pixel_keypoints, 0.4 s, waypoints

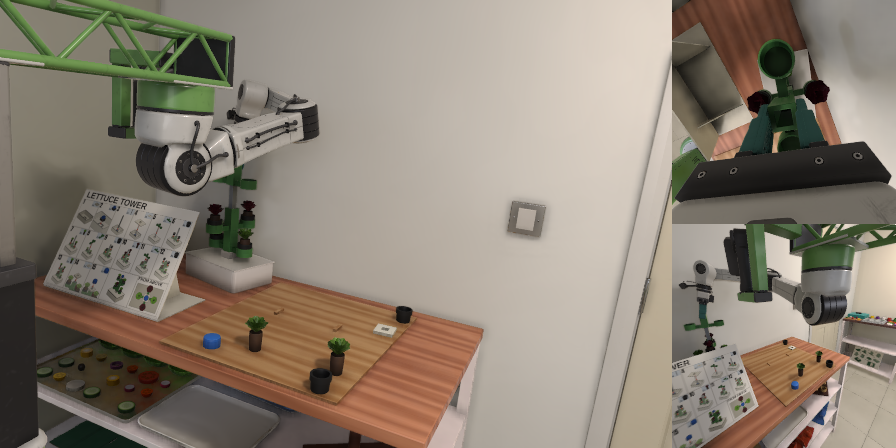R -314 -184 1624, -30 88 36, 63 -10 77, 32. Base. Camera 570, 10 -97 -21

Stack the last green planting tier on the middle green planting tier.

R408363502393417505404417500 B500500500
